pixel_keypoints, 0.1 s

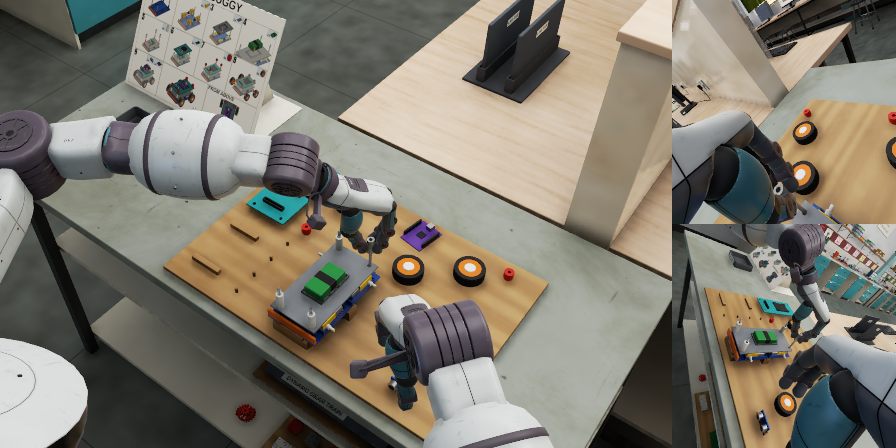R 89 201 1072, 1 69 72, -12 -72 68, 85, tips 21 6 153, 34 110 155, 9 111 155. L 60 33 1360, 7 67 74, -92 32 -20, 2, tips 21 -46 153, 34 -68 155, 9 -68 155. Base. Camera 1905, 0 -69 -72

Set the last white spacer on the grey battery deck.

R566634500568756502555667499t500500500i500501500m500500500 L530466508528536508536531507t499494499i499503499m500504498 B500500500
